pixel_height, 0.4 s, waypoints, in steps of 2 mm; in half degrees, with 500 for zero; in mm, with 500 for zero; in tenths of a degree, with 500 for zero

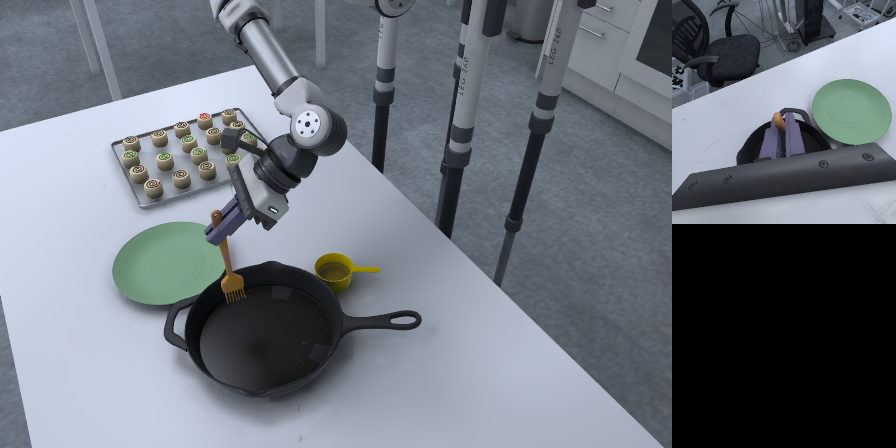R -182 611 635, -71 66 -26, -33 1 94, 6. Base. Camera 1590, 0 68 73, 100 0 0

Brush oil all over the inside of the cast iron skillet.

R254217489500500500494 B500500500
